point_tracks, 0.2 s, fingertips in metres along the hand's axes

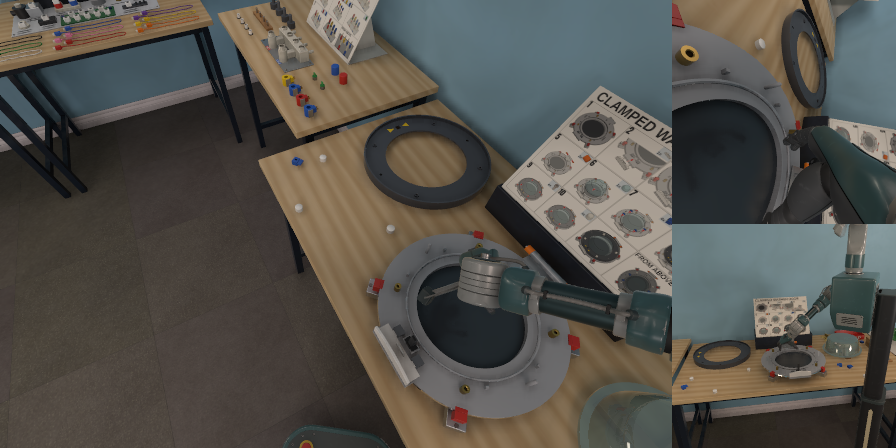R 324 135 737, 52 58 63, -1 -73 68, 96, tips 15 -12 123, 24 106 124, 6 107 125, -10 40 66, -22 39 59. Base. Camera 1599, 0 -57 -82
0: (466.0, 256.0, 0.662)
1: (489.3, 307.4, 0.698)
2: (472.8, 262.7, 0.777)
3 thumb: (0.015, -0.012, 0.123)
4 index: (0.024, 0.106, 0.124)
5 middle: (0.006, 0.107, 0.125)
6 ring: (-0.010, 0.040, 0.066)
7 little: (-0.022, 0.039, 0.059)
base: (0.000, 0.000, 0.000)

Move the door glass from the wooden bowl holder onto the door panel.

0: (465.9, 255.7, 0.663)
1: (489.2, 307.1, 0.699)
2: (472.7, 262.5, 0.778)
3 thumb: (0.015, -0.013, 0.123)
5 middle: (0.007, 0.106, 0.125)
6 ring: (-0.010, 0.040, 0.065)
7 little: (-0.021, 0.040, 0.059)
base: (-0.035, -0.042, 0.103)
